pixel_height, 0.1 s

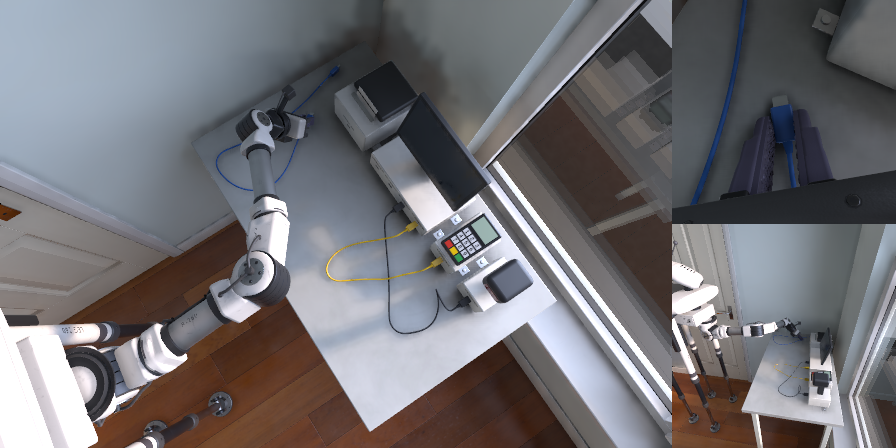R -82 1161 530, 47 77 44, 86 -29 -41, 17. Base. Camera 1182, 0 98 21, 100 0 0

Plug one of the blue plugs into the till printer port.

R306120017508500518499 B500500500
